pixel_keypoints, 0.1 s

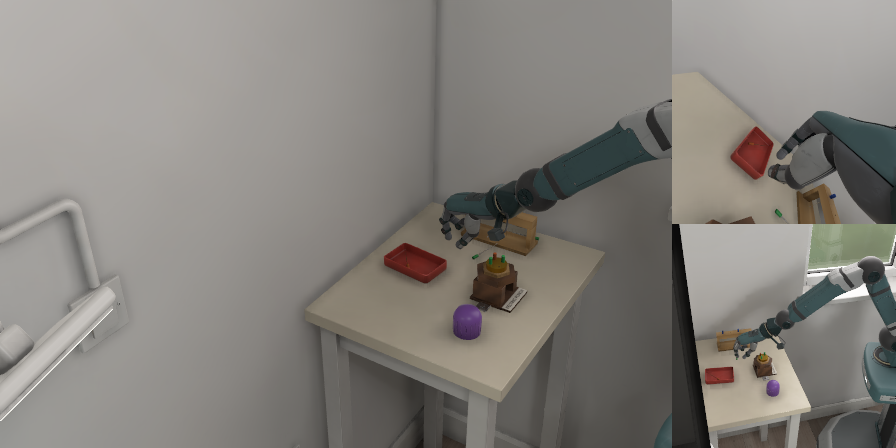R 233 28 1530, -11 69 71, -71 -56 43, 4, tips 15 33 124, 16 60 125, 6 43 73. Camera 923, -5 -86 -51

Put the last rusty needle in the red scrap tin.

R652446498637525489628511494t500500500i500501500m500500501
